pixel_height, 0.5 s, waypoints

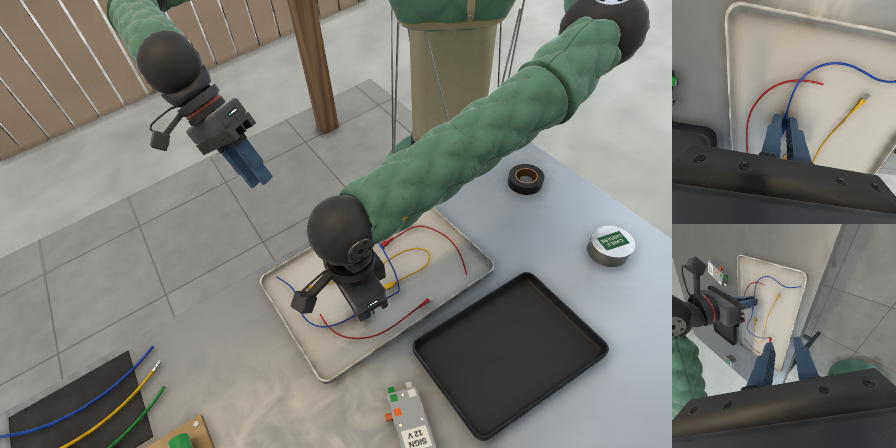R -205 502 519, 42 84 -35, -74 54 41, 26. L -60 654 350, 0 100 0, -46 0 89, 9. Camera 671, -12 77 62, 99 15 0

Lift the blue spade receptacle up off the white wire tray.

R258177170500500500500 L357295060500500500491
